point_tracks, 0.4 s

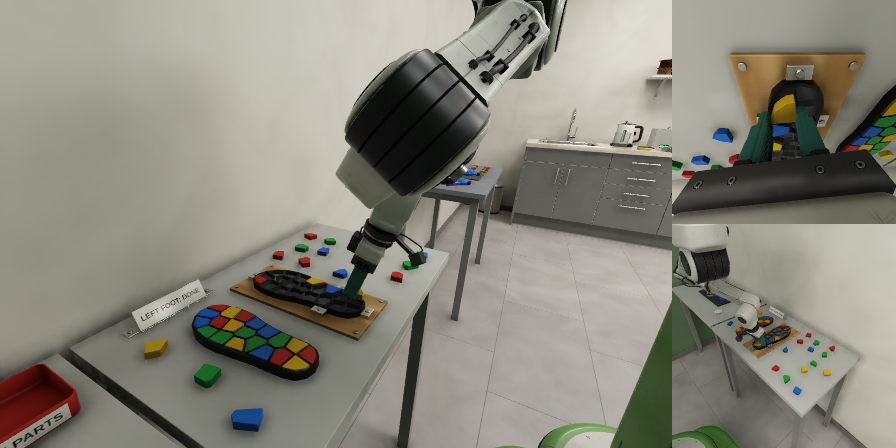R 38 132 709, -35 84 41, -32 31 -90, 32. Base. Camera 414, 3 -94 -33
0: (375.4, 239.0, 0.660)
1: (355.9, 279.7, 0.732)
2: (349.3, 291.3, 0.686)
base: (0.000, 0.000, 0.000)

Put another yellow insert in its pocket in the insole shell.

0: (375.0, 240.1, 0.661)
1: (353.7, 284.1, 0.719)
2: (351.1, 288.6, 0.701)
